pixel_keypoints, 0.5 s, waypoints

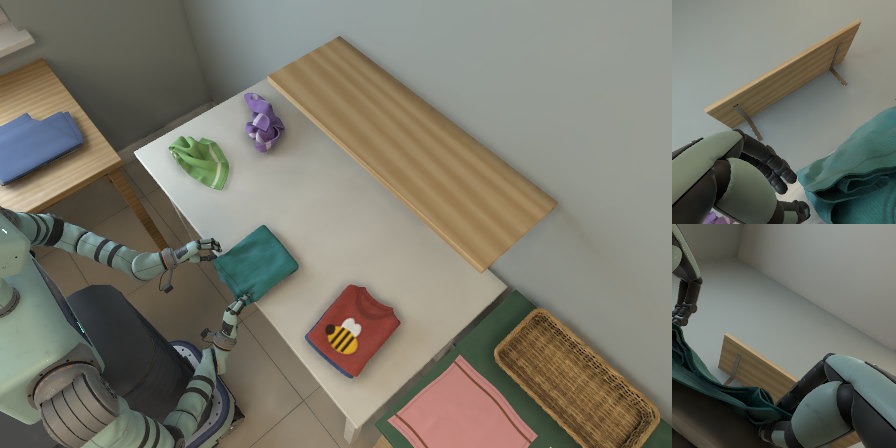R -260 212 1345, 52 -68 52, 8 -57 -82, 4, tips 13 26 105, 14 42 105, 6 43 108. L -361 87 1398, 75 14 64, -52 73 45, 18, tips 13 -24 105, 17 -55 105, 3 -54 105. Base. Camera 1276, 0 -51 -86

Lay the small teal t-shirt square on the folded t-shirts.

R383657500410610498409606503t502522492i502488496m499490494 L334538498371548497374538500t500500500i500500500m500500500
